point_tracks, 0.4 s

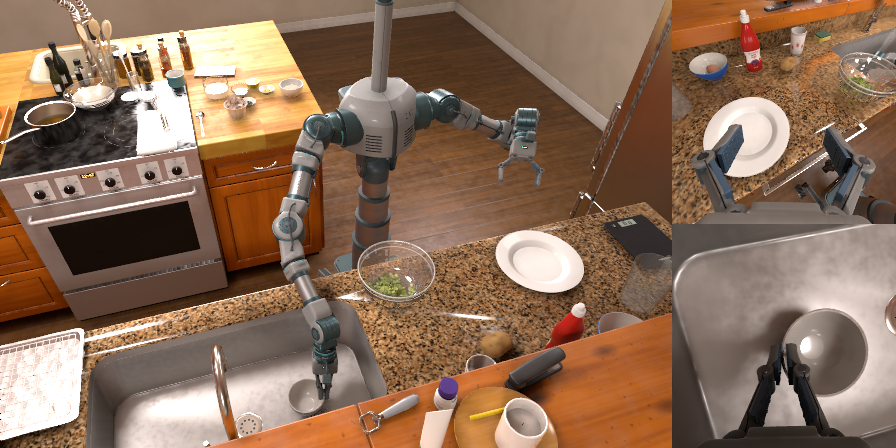R -37 502 1535, -4 93 36, -99 1 -13, 6. L 560 -123 1586, -19 95 -23, -97 -16 17, 96. Base. Camera 2153, -1 -73 -68
0: (323.7, 358.1, 1.493)
1: (326.9, 391.8, 1.537)
2: (318.2, 392.3, 1.534)
10: (522.2, 146.7, 1.613)
11: (498.4, 180.1, 1.596)
12: (537.5, 185.5, 1.575)
base: (0.000, 0.000, 0.000)

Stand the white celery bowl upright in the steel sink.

0: (323.8, 358.4, 1.495)
1: (331.0, 391.9, 1.541)
2: (314.2, 392.8, 1.535)
10: (522.2, 146.7, 1.613)
11: (498.3, 180.0, 1.596)
12: (537.4, 185.5, 1.576)
